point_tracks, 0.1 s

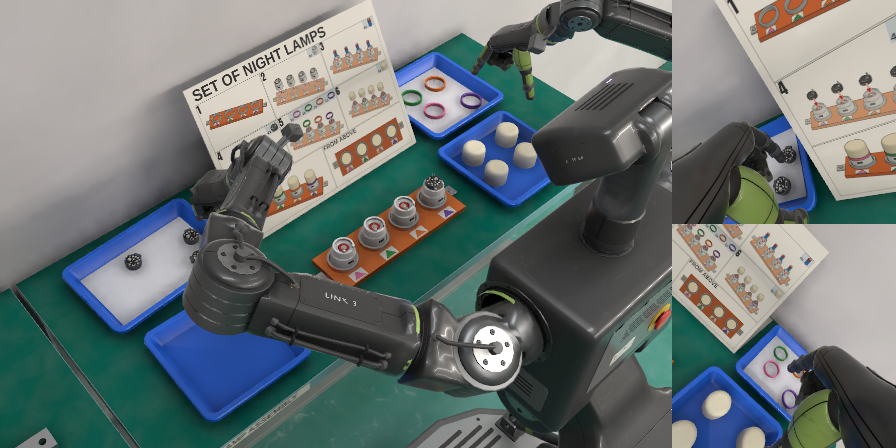R 308 -264 1492, 0 67 74, -78 -46 42, 72, tips 15 -12 123, 15 106 124, 6 43 74, -10 40 66, -21 39 60. L -184 -9 1371, 1 67 75, 86 38 -35, 37, tips 15 -11 125, 15 -82 126, 6 -44 74, -10 -40 66, -21 -40 59. Base. Camera 1106, 0 -67 -75
0: (511.8, 25.5, 1.403)
1: (523.0, 90.4, 1.473)
2: (480.0, 71.1, 1.511)
3: (0.015, -0.012, 0.123)
4: (0.015, 0.106, 0.124)
5: (0.006, 0.043, 0.074)
6: (-0.010, 0.040, 0.066)
7: (-0.021, 0.039, 0.060)
10: (218.8, 166.9, 1.282)
11: (240.6, 223.8, 1.361)
12: (213.5, 211.2, 1.381)
13: (0.015, -0.011, 0.125)
14: (0.015, -0.082, 0.126)
15: (0.006, -0.044, 0.074)
16: (-0.010, -0.040, 0.066)
17: (-0.021, -0.040, 0.059)
base: (0.000, 0.000, 0.000)

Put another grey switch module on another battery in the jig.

0: (511.8, 25.5, 1.403)
1: (522.9, 90.4, 1.473)
2: (480.0, 71.1, 1.511)
4: (0.016, 0.106, 0.124)
7: (-0.021, 0.038, 0.060)
10: (193.8, 163.9, 1.298)
11: (217.9, 218.1, 1.381)
12: (188.0, 210.1, 1.393)
16: (-0.010, -0.040, 0.065)
